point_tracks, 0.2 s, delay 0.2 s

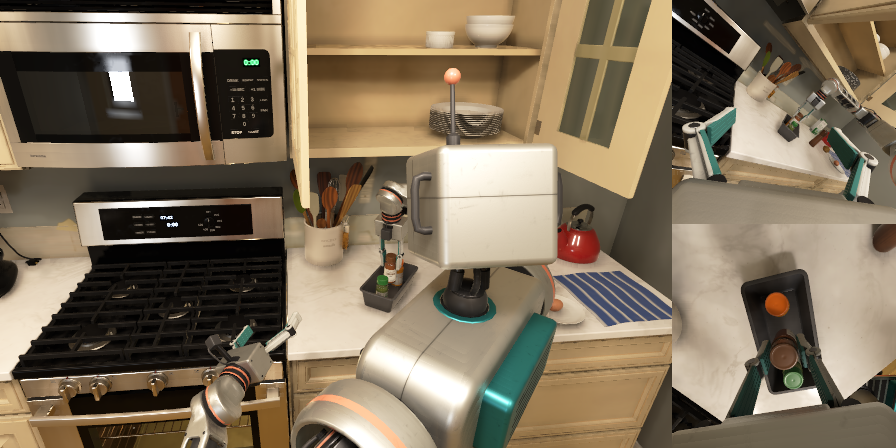R 191 133 1468, 6 84 53, 87 22 -44, 42. L -155 242 1042, 29 -43 86, 83 -32 -45, 144. Camera 875, 1 -90 -43
0: (390.3, 232.5, 1.403)
1: (381.9, 258.9, 1.481)
2: (398.5, 263.5, 1.454)
10: (249.6, 355.0, 0.940)
11: (298.7, 313.5, 1.006)
12: (247.5, 328.2, 1.079)

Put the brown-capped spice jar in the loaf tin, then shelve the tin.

0: (389.7, 244.5, 1.422)
1: (382.8, 270.4, 1.497)
2: (396.0, 274.3, 1.475)
10: (279.6, 350.6, 1.009)
11: (330.1, 325.4, 1.079)
12: (275.2, 321.3, 1.147)
